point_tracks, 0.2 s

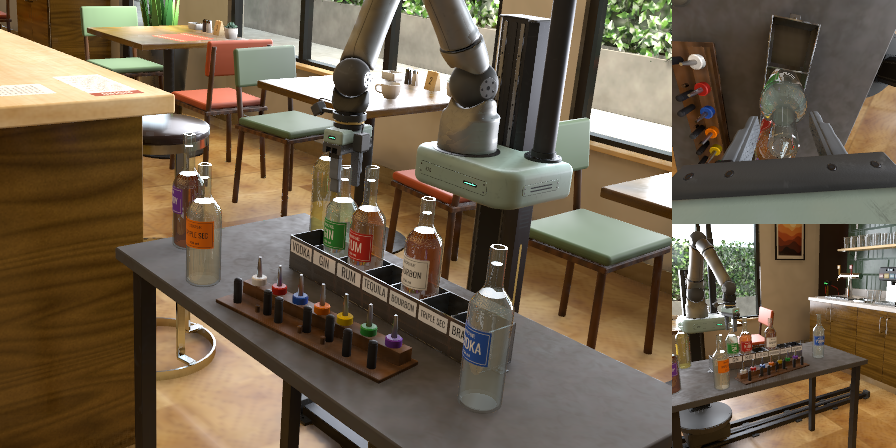R 19 -86 1877, -6 95 32, 60 -22 77, 58. Base. Camera 749, 6 -94 -32
0: (347.7, 126.2, 1.838)
1: (332.9, 185.7, 1.847)
2: (354.7, 178.7, 1.907)
base: (0.000, 0.000, 0.000)

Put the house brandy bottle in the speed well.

0: (343.5, 123.1, 1.843)
1: (328.7, 182.4, 1.851)
2: (350.6, 175.6, 1.911)
